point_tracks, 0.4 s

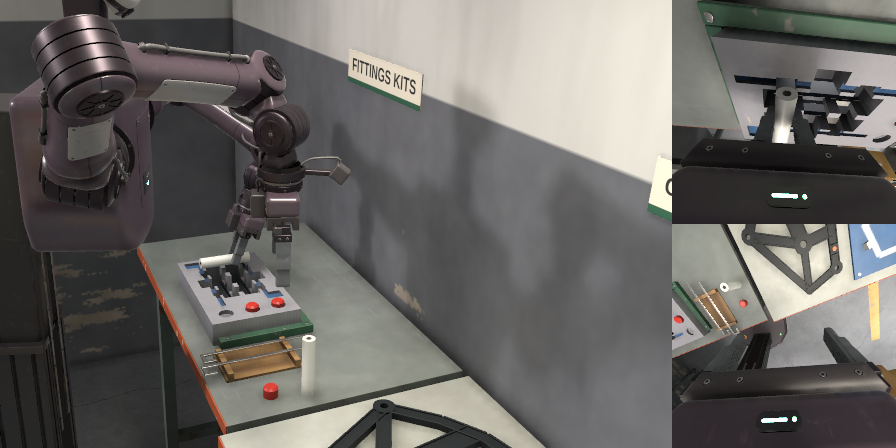R -84 57 1132, -3 93 37, 12 37 -92, 110. L -249 81 1806, -34 92 22, 41 35 -84, 24. Base. Camera 1630, 3 -93 -37
0: (280.4, 186.0, 1.088)
1: (277.8, 243.7, 1.192)
2: (282.0, 279.1, 1.072)
10: (248.3, 211.2, 1.780)
11: (235.5, 259.9, 1.787)
12: (230.2, 253.0, 1.824)
base: (0.000, 0.000, 0.000)

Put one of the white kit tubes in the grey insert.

0: (280.1, 185.9, 1.088)
1: (277.6, 243.6, 1.192)
2: (281.8, 279.0, 1.072)
10: (248.1, 213.4, 1.782)
11: (234.9, 261.4, 1.793)
12: (230.7, 255.8, 1.822)
